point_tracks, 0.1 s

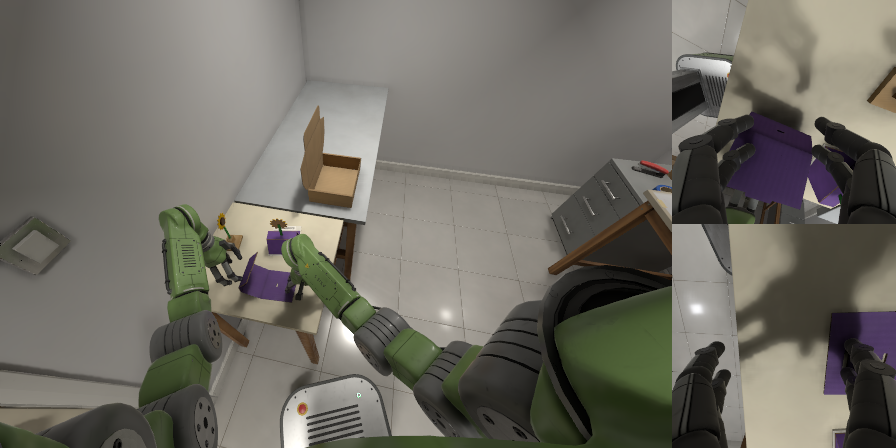R -92 225 874, 3 61 80, -99 -8 10, 126, tips 18 -74 147, 18 76 146, -18 76 146, -18 -74 147. L -337 149 825, 23 61 76, -26 -71 65, 67, tips 18 42 146, 18 -42 147, -18 -42 146, -18 42 147. Base. Camera 850, 0 -60 -80
0: (304.3, 271.8, 0.778)
1: (329.3, 289.5, 0.866)
2: (288.4, 284.9, 0.881)
3: (0.018, -0.074, 0.147)
4: (0.018, 0.076, 0.146)
5: (-0.018, 0.076, 0.146)
6: (-0.018, -0.074, 0.147)
10: (210.8, 248.6, 0.734)
11: (233.1, 257.3, 0.853)
12: (232.9, 279.2, 0.796)
13: (0.018, 0.042, 0.146)
14: (0.018, -0.042, 0.147)
15: (-0.018, -0.042, 0.146)
16: (-0.018, 0.042, 0.147)
base: (0.000, 0.000, 0.000)

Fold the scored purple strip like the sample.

0: (304.1, 272.7, 0.781)
1: (328.8, 290.2, 0.868)
2: (290.1, 286.2, 0.884)
4: (0.018, 0.071, 0.148)
5: (-0.018, 0.071, 0.148)
10: (210.4, 248.9, 0.737)
11: (232.9, 257.6, 0.856)
12: (232.7, 279.3, 0.799)
13: (0.018, 0.042, 0.147)
14: (0.018, -0.042, 0.148)
